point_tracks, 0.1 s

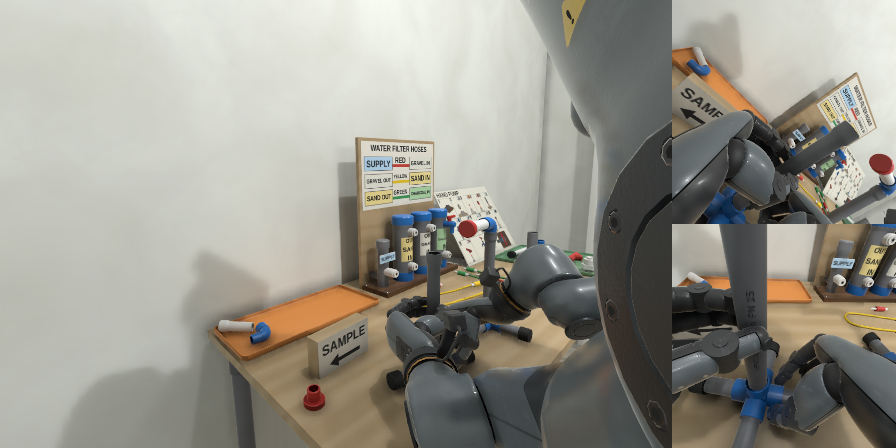R 196 238 561, -42 91 -5, -23 -5 97, 12, tips 17 25 124, 25 64 125, 6 43 73, -13 40 64. L 160 142 528, 67 -17 72, 74 5 -67, 13, tips 17 -32 123, 25 -61 125, 6 -62 124, -14 -43 56. Camera 351, -4 -99 -16
0: (471.9, 294.8, 0.567)
1: (450.7, 361.5, 0.545)
2: (440.3, 353.0, 0.576)
3: (0.017, 0.025, 0.124)
4: (0.025, 0.064, 0.125)
5: (0.006, 0.043, 0.073)
6: (-0.013, 0.040, 0.064)
10: (392.4, 339.5, 0.441)
11: (440.6, 310.2, 0.517)
12: (421.7, 305.6, 0.539)
13: (0.017, -0.032, 0.123)
14: (0.025, -0.061, 0.125)
15: (0.006, -0.062, 0.124)
16: (-0.014, -0.043, 0.056)

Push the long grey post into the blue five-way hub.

0: (471.9, 295.2, 0.567)
1: (450.0, 361.4, 0.547)
2: (440.6, 353.7, 0.575)
3: (0.017, 0.027, 0.124)
4: (0.025, 0.062, 0.125)
6: (-0.013, 0.040, 0.065)
10: (392.3, 335.4, 0.440)
11: (436.8, 305.8, 0.520)
12: (425.4, 303.2, 0.534)
13: (0.023, -0.075, 0.099)
14: (0.023, -0.037, 0.114)
15: (0.006, -0.040, 0.113)
